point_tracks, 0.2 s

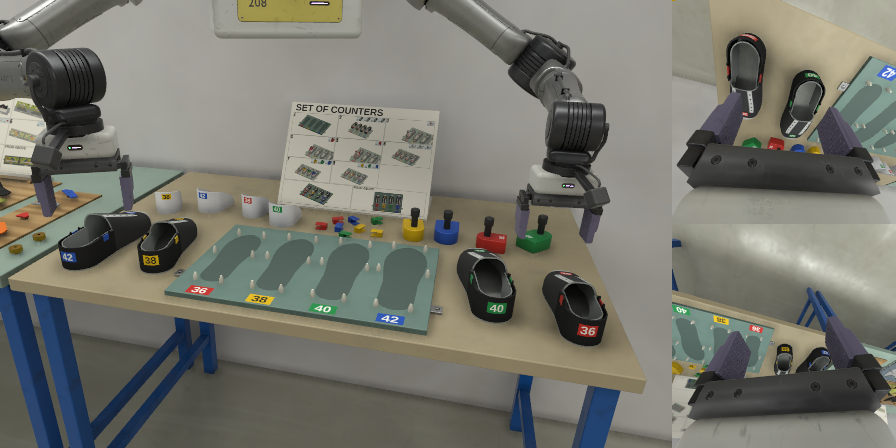R -355 -32 751, -2 92 39, -97 9 -25, 94. L 359 10 862, -2 92 39, -99 -7 11, 94. Base. Camera 538, 2 -92 -39
0: (73.3, 117.2, 0.704)
1: (130.4, 197.6, 0.765)
2: (44.6, 203.6, 0.737)
10: (566.5, 158.8, 0.815)
11: (517.0, 226.9, 0.868)
12: (588.6, 231.5, 0.856)
base: (0.000, 0.000, 0.000)

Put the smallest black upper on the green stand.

0: (73.2, 117.1, 0.703)
1: (130.3, 197.6, 0.764)
2: (44.4, 203.6, 0.736)
10: (590.2, 173.3, 0.832)
11: (539.8, 238.5, 0.888)
12: (611.4, 244.6, 0.870)
